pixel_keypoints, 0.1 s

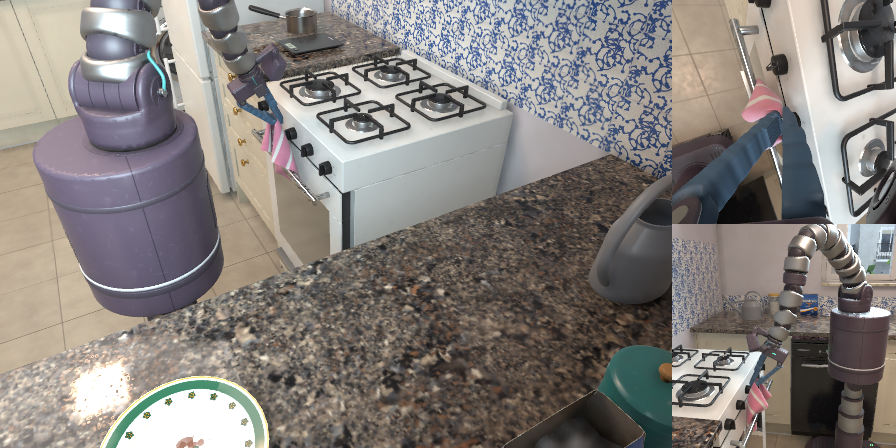R -179 -319 1492, 31 50 81, 83 -56 2, 2. Camera 1542, -1 -79 -61

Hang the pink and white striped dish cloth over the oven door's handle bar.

R421314513437357512440353512
